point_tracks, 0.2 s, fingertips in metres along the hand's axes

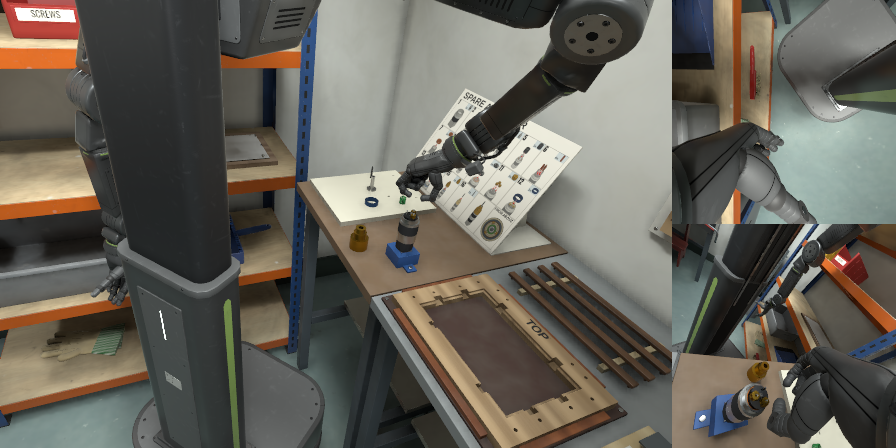R 165 -52 880, -11 80 59, -93 -29 22, 8, tips 14 24 91, 15 54 91, 6 37 63, -8 34 55, -18 33 50. L -547 176 1008, -41 86 -31, -4 -36 -93, 81, tips 13 10 103, 18 -89 104, 3 -90 105, -11 -90 102, -24 -88 86. Base. Camera 1375, 9 -83 -55
0: (428.3, 145.9, 0.810)
1: (421.0, 200.2, 0.877)
2: (407.8, 196.4, 0.883)
3 thumb: (0.014, 0.024, 0.091)
4 index: (0.015, 0.054, 0.091)
5 middle: (0.006, 0.037, 0.063)
6 ring: (-0.008, 0.034, 0.055)
7 little: (-0.018, 0.033, 0.050)
10: (134.1, 252.5, 1.045)
11: (94.0, 292.3, 0.961)
12: (117.3, 300.6, 1.055)
13 thumb: (0.013, 0.010, 0.103)
14 index: (0.018, -0.089, 0.104)
15 middle: (0.003, -0.090, 0.105)
16 ring: (-0.011, -0.090, 0.102)
17 little: (-0.024, -0.088, 0.086)
base: (0.000, 0.000, 0.000)

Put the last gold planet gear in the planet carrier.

0: (429.0, 139.6, 0.816)
1: (422.4, 194.2, 0.882)
2: (408.0, 189.9, 0.890)
3 thumb: (0.014, 0.022, 0.091)
4 index: (0.015, 0.056, 0.091)
5 middle: (0.005, 0.037, 0.062)
10: (134.1, 252.5, 1.045)
11: (94.0, 292.4, 0.961)
12: (117.2, 300.6, 1.055)
